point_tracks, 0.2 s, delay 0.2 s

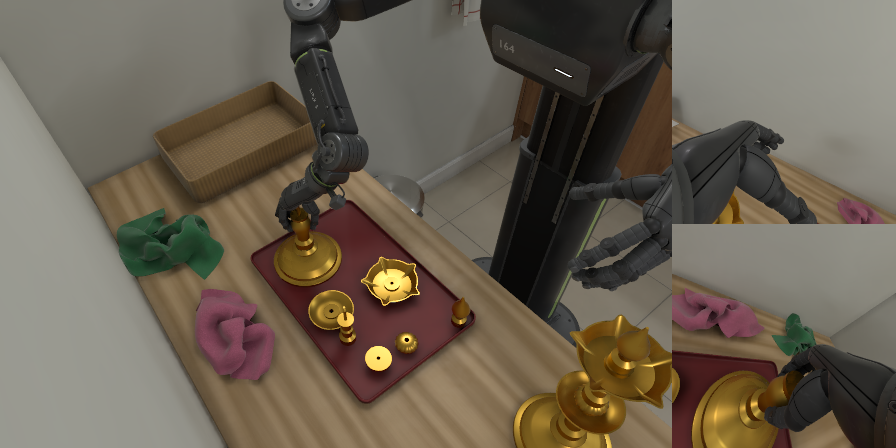R -71 2 993, 8 67 74, -99 0 11, 32, tips 12 16 105, 18 61 105, 3 62 106, -10 54 102, -24 57 92. L 248 4 501, -73 24 64, 27 -76 59, 81, tips 13 10 103, 18 -89 104, 3 -89 105, -11 -90 102, -24 -88 86. Base. Camera 1696, -8 -66 -75
0: (291.1, 180.7, 0.904)
1: (312.7, 224.1, 0.990)
2: (287.1, 224.2, 0.996)
3: (0.012, 0.016, 0.105)
4: (0.018, 0.061, 0.105)
5: (0.003, 0.062, 0.106)
6: (-0.010, 0.054, 0.102)
7: (-0.024, 0.057, 0.092)
10: (724.6, 194.3, 0.424)
11: (578.0, 191.7, 0.531)
12: (580.2, 267.4, 0.472)
13: (0.013, 0.010, 0.103)
14: (0.018, -0.089, 0.104)
15: (0.003, -0.089, 0.105)
16: (-0.011, -0.090, 0.102)
17: (-0.024, -0.088, 0.086)
base: (0.000, 0.000, 0.000)

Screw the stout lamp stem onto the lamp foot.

0: (291.3, 181.0, 0.903)
1: (312.4, 222.5, 0.993)
2: (287.4, 225.8, 0.992)
3: (0.012, 0.015, 0.105)
4: (0.018, 0.062, 0.105)
5: (0.003, 0.063, 0.106)
6: (-0.010, 0.055, 0.102)
7: (-0.023, 0.057, 0.092)
10: (724.9, 194.6, 0.424)
11: (578.2, 191.9, 0.531)
12: (580.4, 267.7, 0.472)
